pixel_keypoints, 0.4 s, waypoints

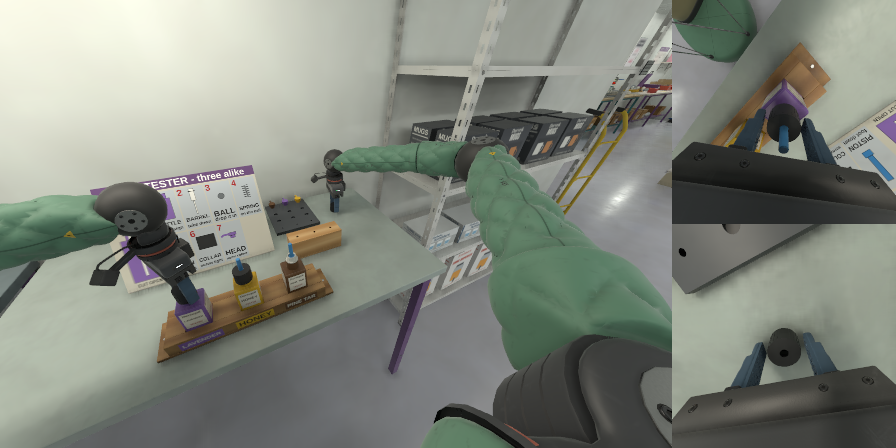R -7 -80 1008, -1 82 58, -27 -56 78, 53. L -329 145 486, 0 81 58, -84 -31 44, 51. Base. Camera 539, 0 -82 -58

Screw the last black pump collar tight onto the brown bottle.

R498435500499476507496468492 L323537499
